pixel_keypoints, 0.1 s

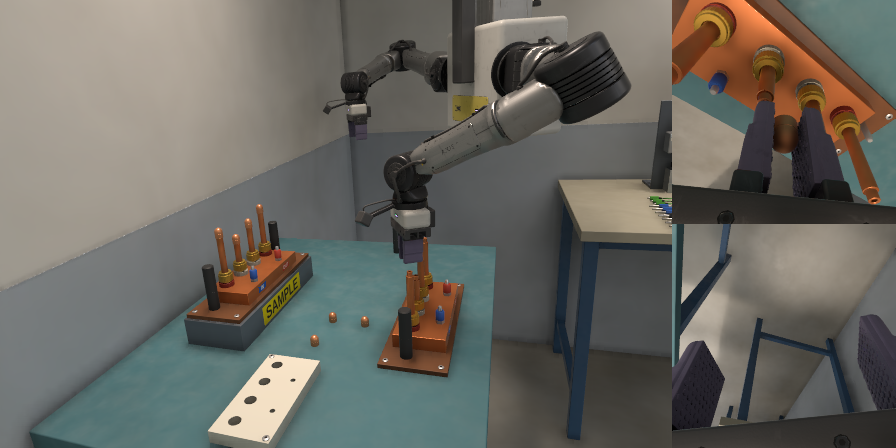R 76 -312 1618, 8 95 30, -19 -28 94, 94. L 152 62 945, 7 95 30, -18 -29 94, 16. Base. Camera 519, -8 -95 -30

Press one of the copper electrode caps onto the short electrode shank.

R518313500525368500517363500 L576468489575550481579556497 B500500500
